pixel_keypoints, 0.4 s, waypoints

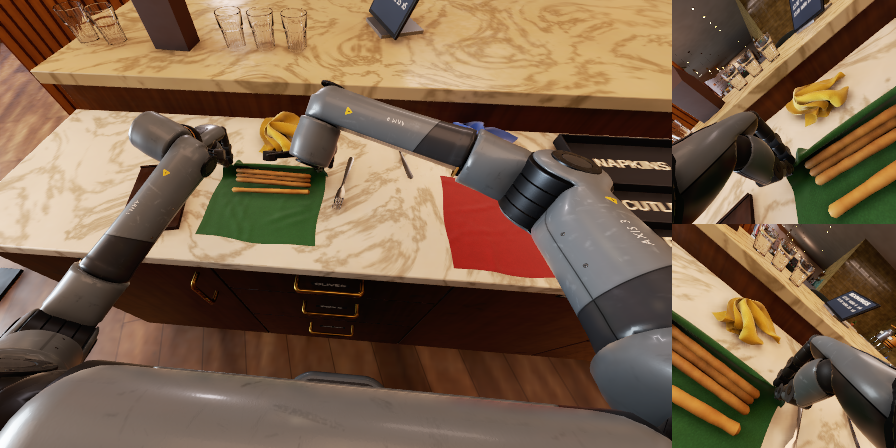R -44 -150 678, 2 42 91, 7 -91 42, 0, tips 15 39 124, 24 51 125, 6 50 125, -13 48 121. L -281 -164 689, 1 41 91, -7 91 -41, 0, tips 15 -40 124, 24 -49 124, 6 -50 125, -13 -48 121. Base. Head 5 56. Camera 529, 0 -56 -83

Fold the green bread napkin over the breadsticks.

R477374471480423485481411482t504525490i499485493m500493496r500500500 L364367470387415484388405481t504478491i499512495m500509495r499499500 B500500500
